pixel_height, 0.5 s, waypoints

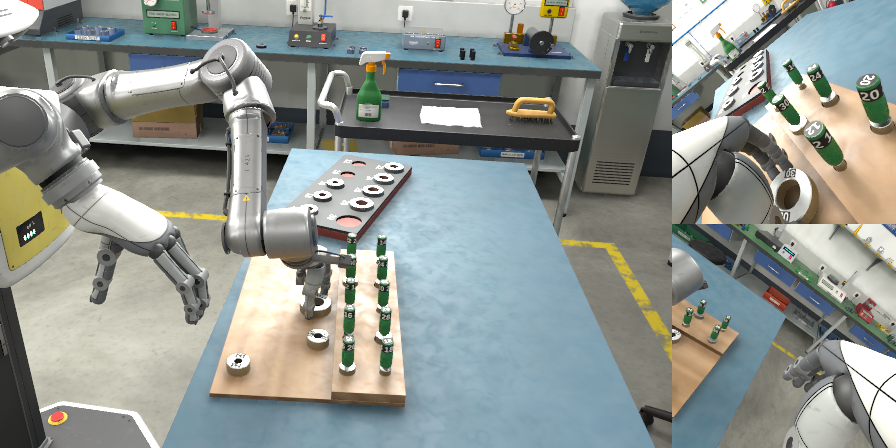R -207 433 637, 0 100 0, 99 0 -15, 104, tips 9 -10 133, 25 112 135, 7 113 135, -11 113 131. L -15 667 983, 1 100 4, -19 4 -98, 51, tips 13 -16 134, 26 -83 136, 7 -83 135, -11 -43 67. Base. Camera 694, 2 46 89, 100 -3 0

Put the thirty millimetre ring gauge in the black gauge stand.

R149296261500500500500 L315292043500502500485t500488499i499506499m500507499r500499495 B500500500
